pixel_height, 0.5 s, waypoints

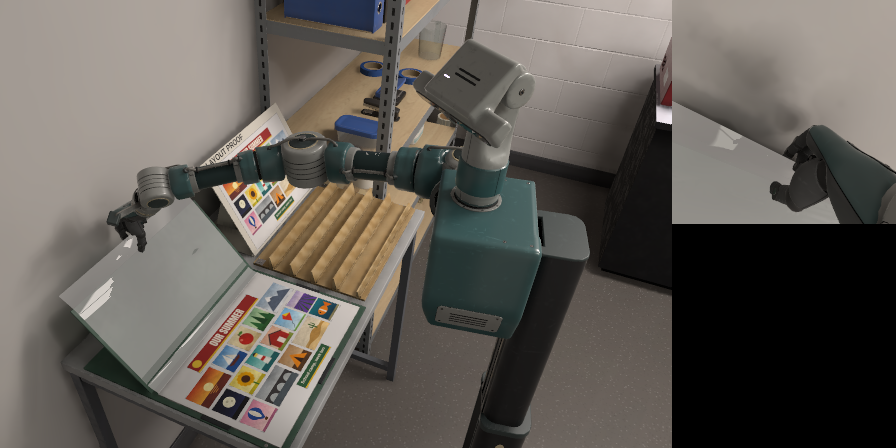R -453 886 1030, 1 100 1, -84 0 55, 16, tips 14 25 124, 15 68 125, 6 44 74, -10 40 66, -21 39 59. Base. Camera 1084, 2 62 78, 100 -3 0

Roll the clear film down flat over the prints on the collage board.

R137241208499500501490t500508500i500493500m500500499r500500499l500500500 B500500500
